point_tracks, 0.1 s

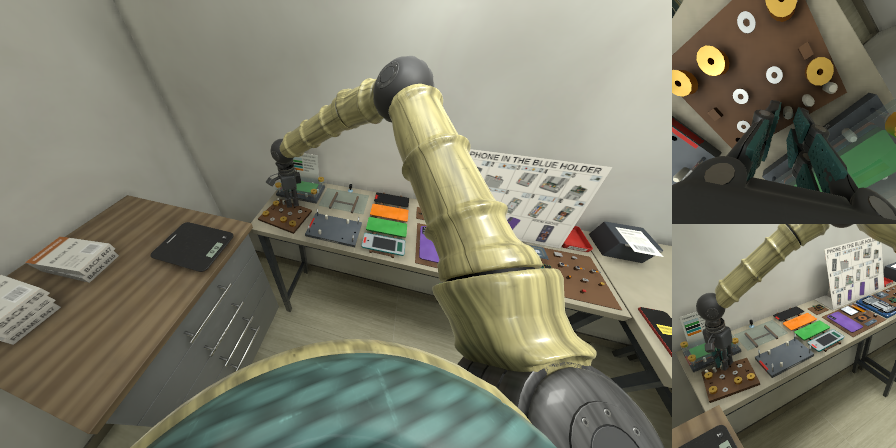R -190 -100 970, 0 70 72, -25 -70 67, 20. Base. Head -19 46. Camera 665, 0 -69 -72
0: (286.8, 176.4, 0.884)
1: (291.6, 202.8, 0.956)
2: (290.5, 196.9, 0.984)
base: (0.000, 0.000, 0.000)
head: (-0.331, 0.802)

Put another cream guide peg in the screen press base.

0: (286.9, 176.4, 0.884)
1: (291.6, 202.8, 0.956)
2: (290.6, 196.9, 0.984)
head: (-0.329, 0.802)
